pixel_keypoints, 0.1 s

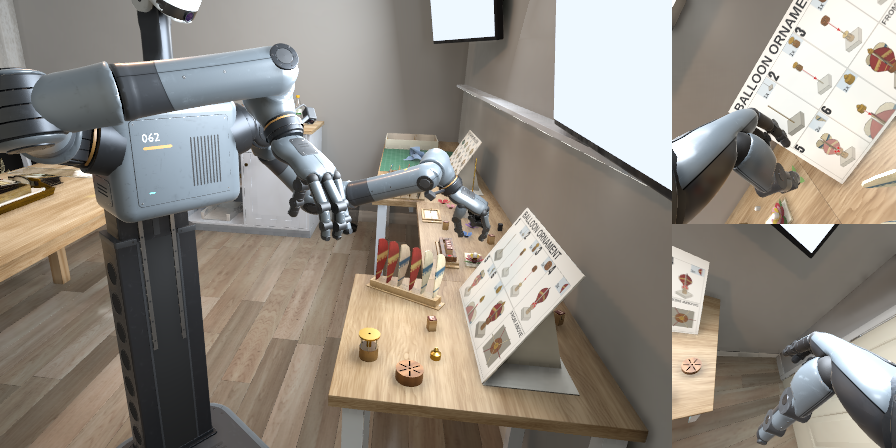R -32 -9 760, -2 94 34, 69 26 -67, 96, tips 17 -13 122, 29 106 123, 6 107 125, -18 107 121. L 372 26 1270, 11 84 53, -93 -9 35, 23, tips 17 -19 124, 26 -73 125, 6 -44 74, -13 -40 67. Base. Camera 632, 2 -94 -34

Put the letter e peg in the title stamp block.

R480382500 L639460456633519458645521456t500501500i500500500m500500500r500500500 B500500500
